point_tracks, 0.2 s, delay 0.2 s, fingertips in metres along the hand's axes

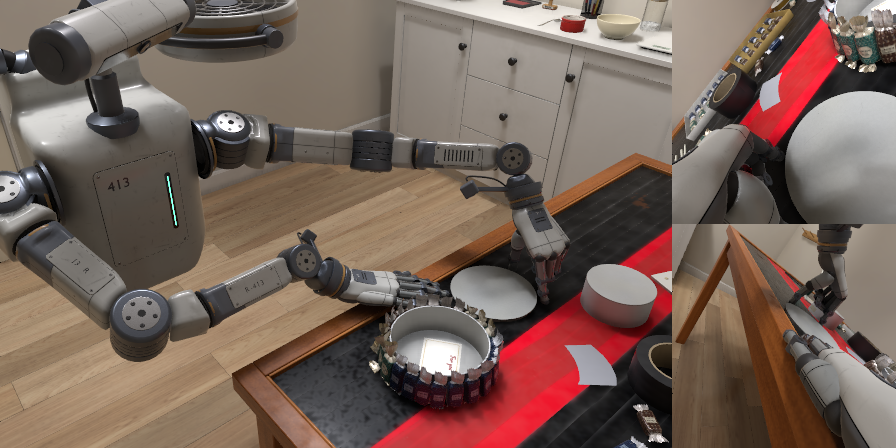R 96 169 1064, 32 77 55, 94 -35 -7, 30, tips 55 104 74, 26 144 96, 4 154 101, -18 145 97, -40 123 85. L 349 103 1058, 6 83 55, -34 -50 80, 57, tips 15 4 124, 15 -93 127, 6 -44 74, -10 -40 66, -20 -36 58. Camera 1423, 0 -84 -54
0: (368.9, 268.5, 0.997)
1: (375.2, 321.0, 1.066)
2: (401.2, 311.7, 1.062)
3 thumb: (0.055, 0.104, 0.074)
4 index: (0.026, 0.144, 0.096)
5 middle: (0.004, 0.154, 0.101)
6 ring: (-0.018, 0.145, 0.097)
7 little: (-0.040, 0.123, 0.085)
10: (537.2, 225.0, 0.992)
11: (516.2, 268.4, 1.088)
12: (541.9, 293.0, 1.027)
13 thumb: (0.015, 0.004, 0.124)
14 index: (0.015, -0.093, 0.127)
15 middle: (0.006, -0.044, 0.074)
16 ring: (-0.010, -0.040, 0.066)
17 little: (-0.020, -0.036, 0.058)

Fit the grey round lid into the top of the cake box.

0: (370.5, 268.7, 0.998)
1: (376.7, 321.2, 1.066)
2: (401.9, 312.3, 1.063)
3 thumb: (0.056, 0.104, 0.074)
4 index: (0.027, 0.144, 0.097)
5 middle: (0.005, 0.153, 0.103)
6 ring: (-0.018, 0.144, 0.098)
10: (535.9, 226.1, 0.993)
11: (514.9, 269.1, 1.089)
12: (540.4, 293.9, 1.028)
13 thumb: (0.015, 0.003, 0.125)
14 index: (0.015, -0.097, 0.125)
15 middle: (0.006, -0.044, 0.075)
